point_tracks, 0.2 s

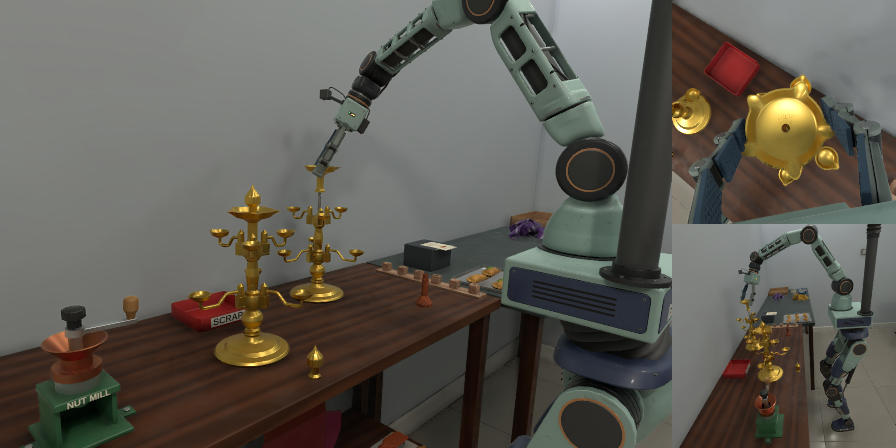R -43 -141 1211, -51 85 12, -7 -18 98, 87. Base. Camera 413, 3 -98 -18
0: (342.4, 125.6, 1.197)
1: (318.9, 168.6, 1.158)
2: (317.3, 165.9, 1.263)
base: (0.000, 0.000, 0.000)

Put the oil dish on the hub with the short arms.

0: (342.7, 126.8, 1.197)
1: (319.2, 169.8, 1.163)
2: (317.7, 167.2, 1.259)
